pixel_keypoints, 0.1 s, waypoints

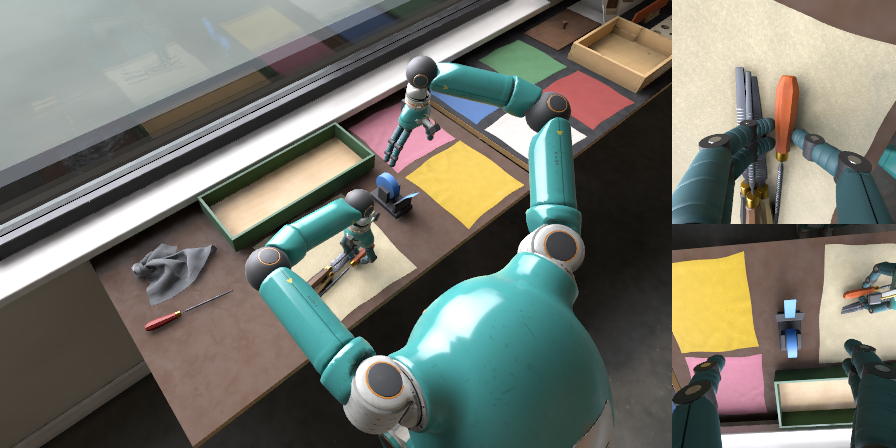R 201 -206 1239, 2 60 80, -79 49 -35, 126, tips 0 -75 146, 12 74 147, -12 74 147. L 65 92 1301, 4 60 80, 74 52 -43, 17, tips 0 17 145, 12 -17 146, -12 -17 146. Base. Camera 1119, -2 -60 -80

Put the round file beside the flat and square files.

R578332500 L522511500529555498516541501t500503499i500496499m500496499 B500500500
